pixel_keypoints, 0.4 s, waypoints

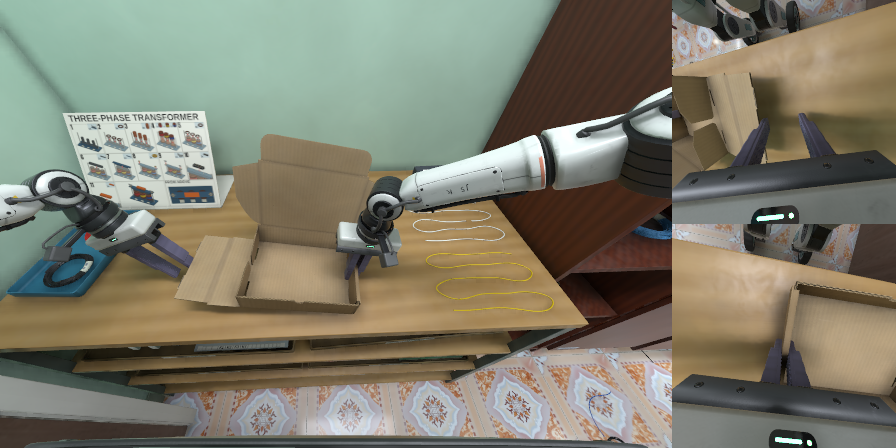R 40 128 575, -19 67 72, -98 -12 -15, 9. L -372 109 549, 36 63 69, -93 28 23, 55. Base. Head 0 47. Camera 530, 0 -68 -73

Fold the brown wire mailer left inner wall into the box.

R521532506518574504510574509 L306525508346573503368556492 B500500500 E500499
